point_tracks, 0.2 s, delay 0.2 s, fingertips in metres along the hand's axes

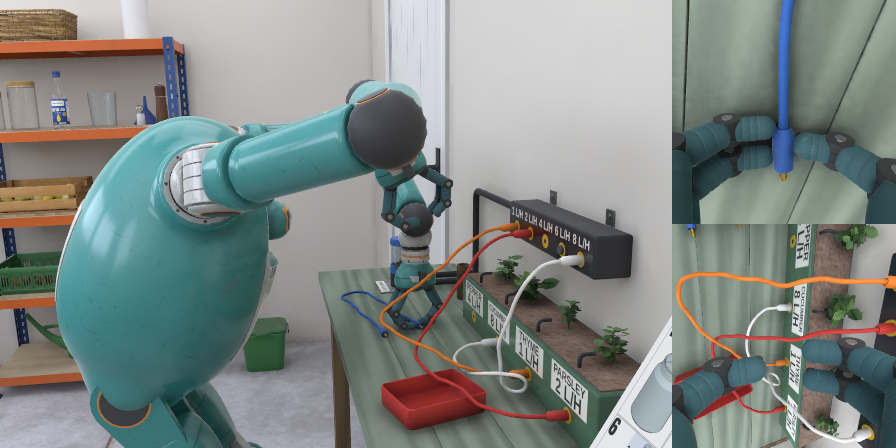R 159 -7 1115, 46 82 34, 85 -52 9, 24, tips 0 -21 130, 12 20 131, -12 20 131. L 170 222 1363, 2 98 19, 95 -8 31, 11, tips 0 15 129, 12 -14 130, -12 -14 130. Base. Camera 497, -3 -98 -20
0: (396.7, 160.9, 1.074)
1: (415.3, 225.7, 1.113)
2: (436.3, 212.8, 1.117)
3 thumb: (0.000, -0.021, 0.130)
4 index: (0.012, 0.020, 0.131)
5 middle: (-0.012, 0.020, 0.131)
10: (414.4, 272.4, 1.341)
11: (421.0, 325.5, 1.368)
12: (407.8, 327.5, 1.358)
13 thumb: (0.000, 0.015, 0.129)
14 index: (0.012, -0.014, 0.130)
15 middle: (-0.012, -0.014, 0.130)
base: (0.000, 0.000, 0.000)

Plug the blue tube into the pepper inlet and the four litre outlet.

0: (397.1, 161.0, 1.074)
1: (415.8, 225.7, 1.113)
2: (436.6, 212.9, 1.117)
5 middle: (-0.012, 0.021, 0.131)
10: (414.1, 274.2, 1.342)
11: (418.2, 327.7, 1.367)
12: (409.7, 328.9, 1.361)
13 thumb: (0.000, 0.004, 0.121)
14 index: (0.012, -0.005, 0.125)
15 middle: (-0.012, -0.004, 0.125)
